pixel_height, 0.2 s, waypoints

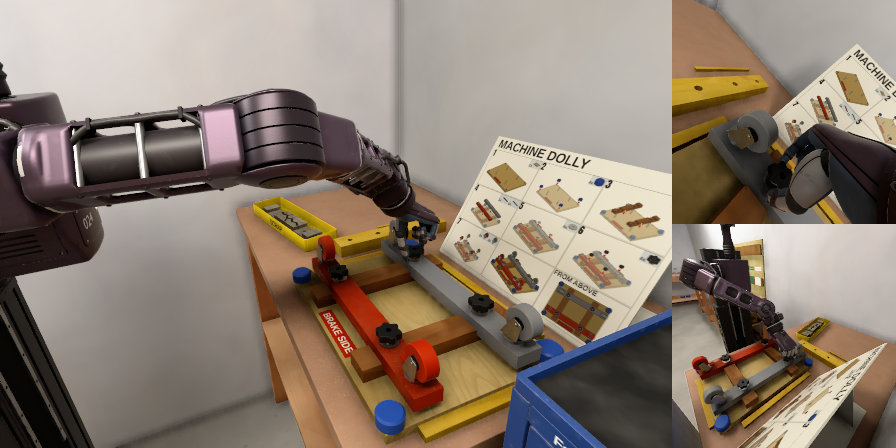R 128 361 672, 0 100 0, 84 0 54, 18, tips 9 17 104, 13 59 105, 6 37 55, -8 33 50, -18 33 45. Base. Camera 435, -3 41 91, 100 7 0

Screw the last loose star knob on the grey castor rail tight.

R413247074500529500485t507522494i502479493m500500500r500500498l500500499 B500500500
